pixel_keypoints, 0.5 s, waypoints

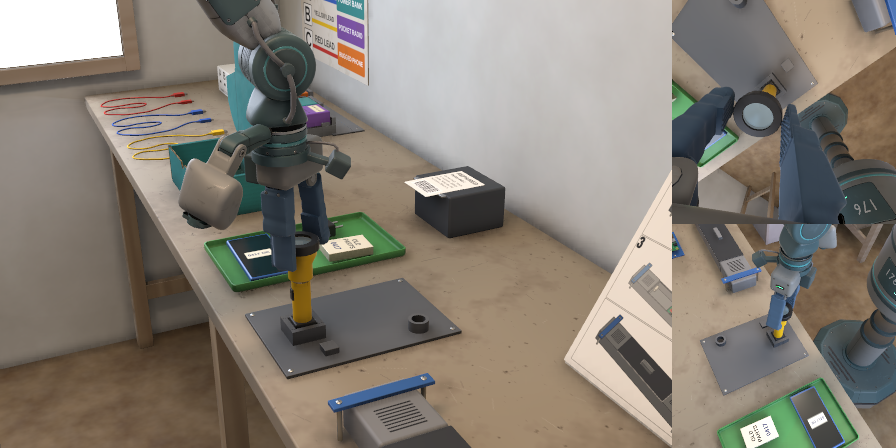R -62 43 1039, 2 91 41, -52 36 -77, 59. Camera 590, -2 -91 -41

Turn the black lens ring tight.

R459416499462529504465571493
